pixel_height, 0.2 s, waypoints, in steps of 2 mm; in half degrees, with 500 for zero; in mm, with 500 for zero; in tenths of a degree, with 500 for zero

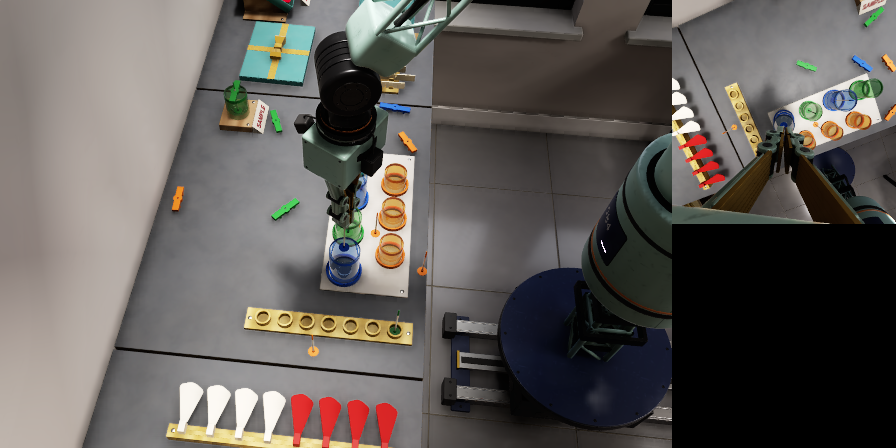R 16 945 644, 0 100 0, 59 0 81, 1. Base. Camera 1979, 0 84 55, 100 0 0

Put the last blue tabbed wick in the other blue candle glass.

R342214516500500500499 B500500500
